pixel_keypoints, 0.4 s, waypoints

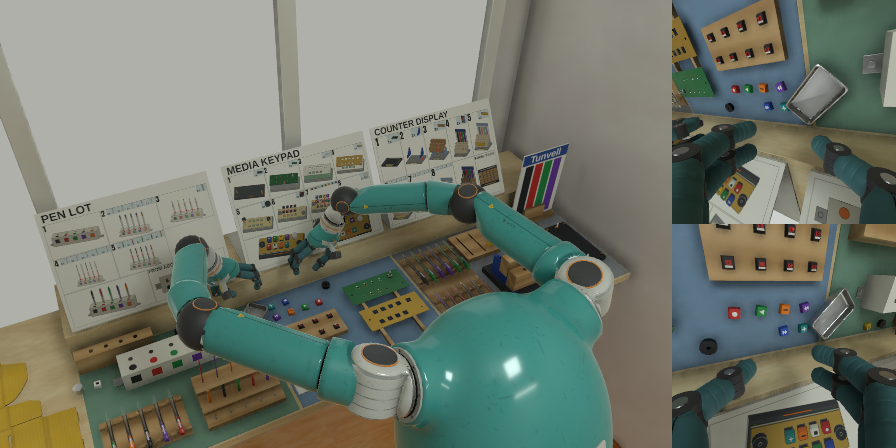R -79 113 1652, -43 72 54, -79 0 -62, 50, tips 0 -34 146, 12 33 147, -12 33 147. L -235 162 1580, 37 43 82, -88 45 16, 49, tips 0 34 145, 12 -33 147, -12 -32 146. Base. Camera 1259, 0 -78 -63

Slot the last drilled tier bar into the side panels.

R489514500t500500500i500500500m500500500 L382567500394603500420584500t500500500i500501500m500500500 B505558498
